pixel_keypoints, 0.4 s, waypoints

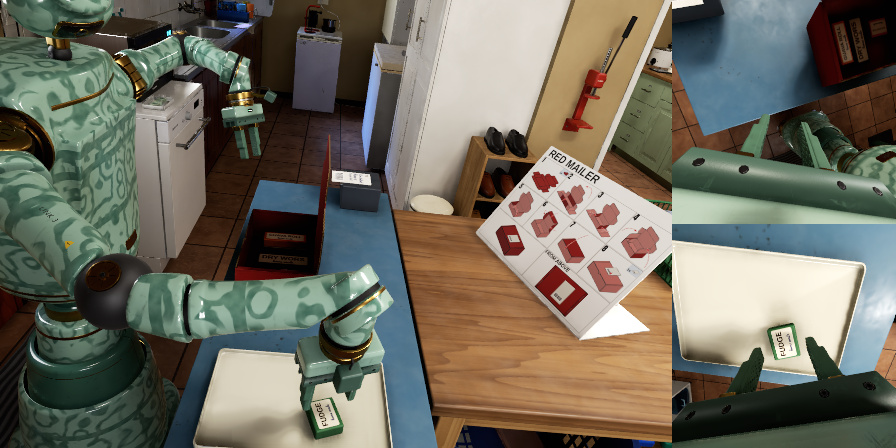R -12 255 689, -17 78 60, 93 -7 35, 59. L -225 -187 1216, 14 95 26, -48 30 -82, 40. Base. Camera 628, 12 -86 -50

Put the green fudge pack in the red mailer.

R502712528465792524513775524 L406323500 B500500500
